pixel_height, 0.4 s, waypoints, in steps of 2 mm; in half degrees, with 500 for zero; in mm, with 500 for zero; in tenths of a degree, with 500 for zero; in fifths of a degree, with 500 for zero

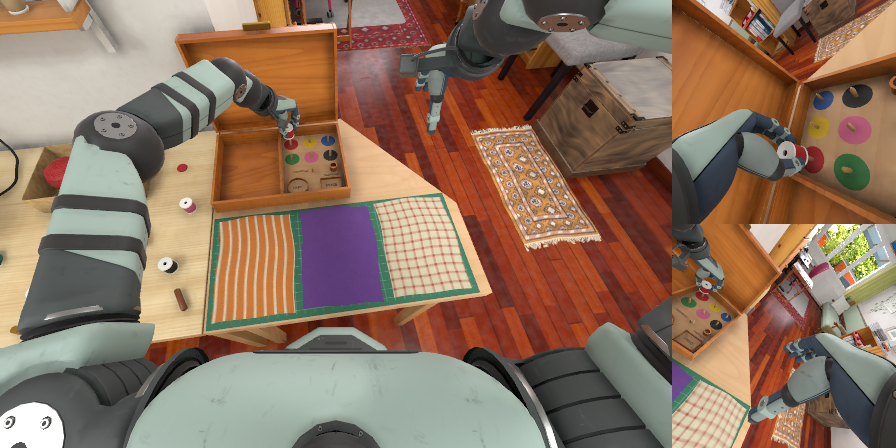R 145 297 370, 0 100 0, 0 0 100, 81, tips 13 -10 103, 18 89 104, 3 90 105, -11 90 102. L -126 536 574, 0 100 0, -50 0 -87, 21, tips 13 -20 104, 19 -51 105, 4 -56 104, -8 -36 47. Base. Head 0 62. Camera 1363, 0 89 46, 100 0 0

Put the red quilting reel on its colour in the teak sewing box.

R425104533500500500500 L289128413500498500485t499486496i500503499m500509496r500500500 B500500500
